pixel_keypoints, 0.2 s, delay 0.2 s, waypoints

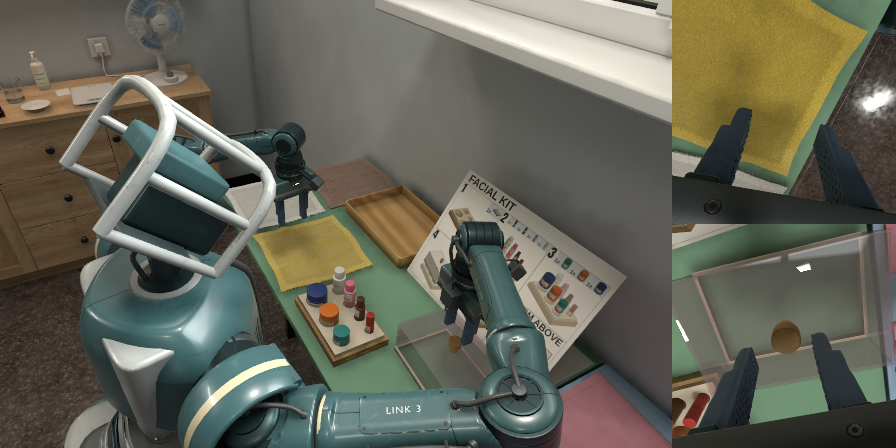R 229 195 890, -1 81 59, 40 54 -74, 43. L -107 -18 1169, -2 80 59, -82 33 -47, 50. Base. Camera 823, 1 -81 -59

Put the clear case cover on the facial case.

R631586502610639502630675502 L454425500 B499500500
